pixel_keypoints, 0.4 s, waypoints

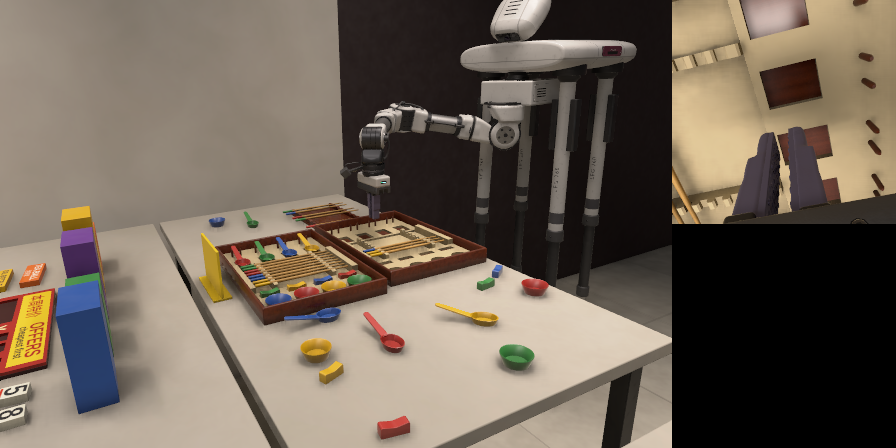R 113 -29 1459, 4 95 30, -44 -25 86, 9. Base. Camera 492, -4 -95 -30

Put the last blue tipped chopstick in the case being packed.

R515415569520473563512467573
